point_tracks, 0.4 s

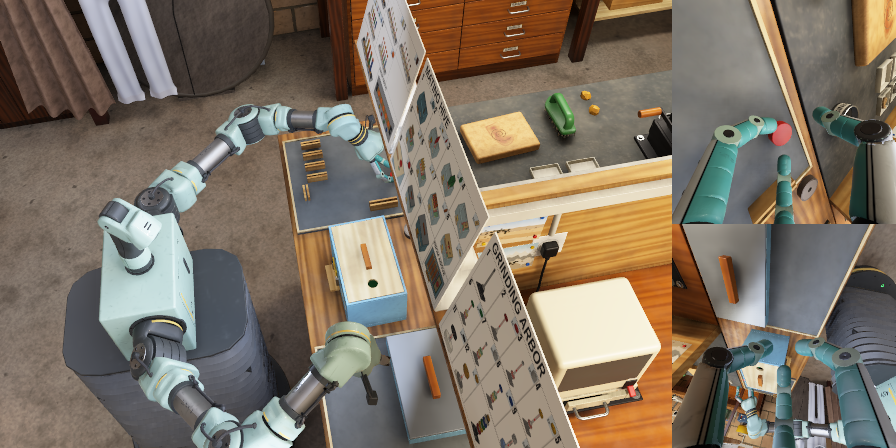R 53 281 1410, 14 27 95, -98 -12 17, 30, tips 0 -23 146, 20 12 146, -20 12 147. L 164 -172 1965, 64 45 62, 73 -62 -29, 57, tips 0 45 146, 15 -9 146, -40 -23 147. Base. Camera 1527, -7 -60 -80
0: (354.1, 352.4, 1.295)
1: (372.3, 359.1, 1.405)
2: (348.6, 355.3, 1.414)
3: (0.000, -0.023, 0.146)
4: (0.020, 0.012, 0.146)
5: (-0.020, 0.012, 0.147)
10: (365.9, 142.2, 1.891)
11: (401.0, 155.3, 1.954)
12: (381.2, 172.5, 1.976)
13: (0.000, 0.045, 0.146)
14: (0.015, -0.009, 0.146)
15: (-0.040, -0.023, 0.147)
base: (0.000, 0.000, 0.000)

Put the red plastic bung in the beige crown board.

0: (354.2, 352.4, 1.295)
1: (372.3, 359.1, 1.405)
2: (348.6, 355.3, 1.414)
3: (0.000, -0.022, 0.146)
5: (-0.020, 0.012, 0.146)
10: (370.1, 145.7, 1.904)
11: (404.8, 158.6, 1.967)
12: (385.2, 175.6, 1.989)
14: (0.016, -0.009, 0.146)
15: (-0.041, -0.023, 0.147)
